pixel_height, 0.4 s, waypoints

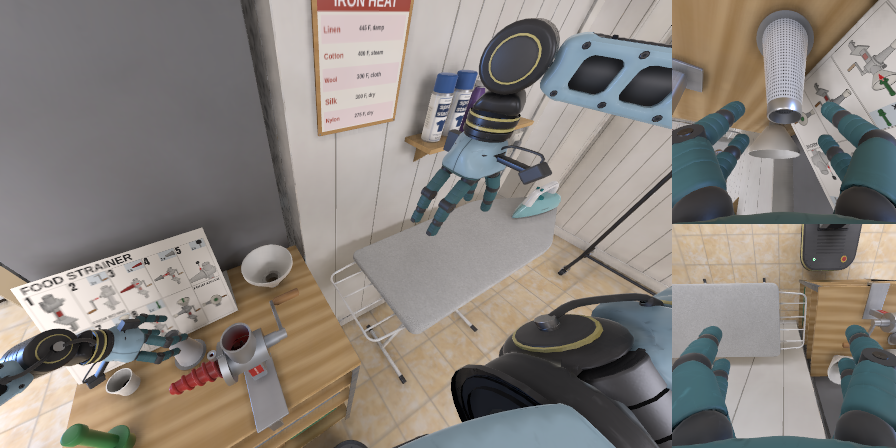R 205 257 321, 0 100 0, -88 0 -47, 112, tips 19 -66 131, 19 66 131, -19 66 131, -19 -66 131. L -425 603 250, 30 82 49, -85 0 52, 70, tips 19 42 131, 19 -44 131, -19 -44 131, -19 44 131. Base. Camera 748, 0 67 74, 100 0 0

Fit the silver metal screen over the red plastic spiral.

R452209491 L177344084500500501485t500491500i500508500m500508500r500492500 B500500500
